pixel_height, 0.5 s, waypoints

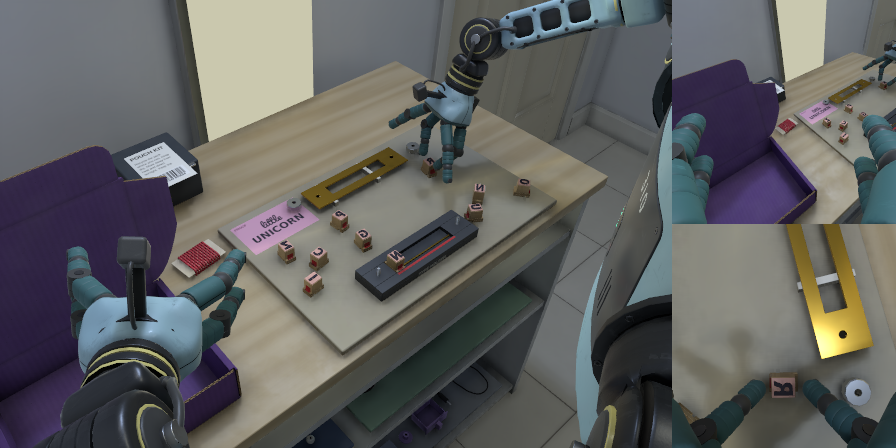R 163 662 888, -37 91 -19, -45 0 89, 112, tips 19 -89 118, 19 89 118, -19 23 131, -19 -23 131. L -150 401 356, -14 34 93, 99 12 11, 112, tips 19 66 131, 19 -66 131, -19 -66 131, -19 66 131. Base. Camera 720, 1 68 73, 100 -1 0

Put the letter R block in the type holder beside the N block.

R422159046500500500500t500501500i500499500m500500500r500499499 L157279319500500500500 B500500500
